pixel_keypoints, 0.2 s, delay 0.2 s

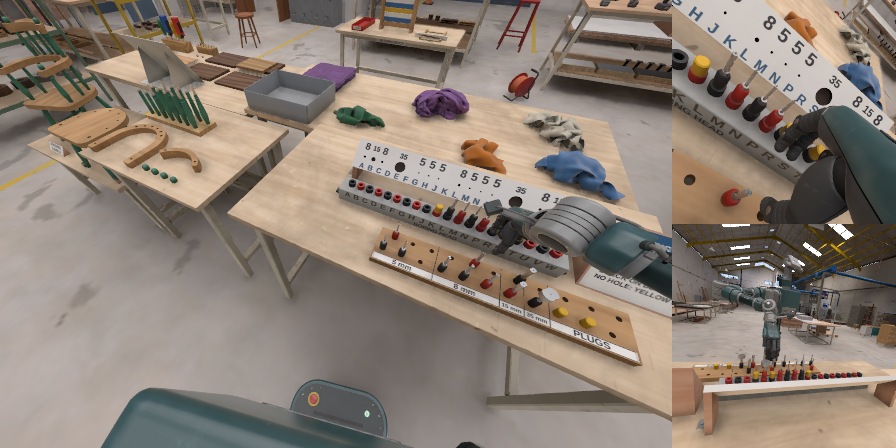R 398 41 580, 1 60 80, 44 -72 54, 46, tips 14 16 124, 24 78 126, 6 77 125, -10 40 66, -22 39 59. Base. Camera 614, 0 -61 -79

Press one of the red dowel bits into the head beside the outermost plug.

R680490512650553505652518512t500500500m500500500r500500500l500500500 B500500500
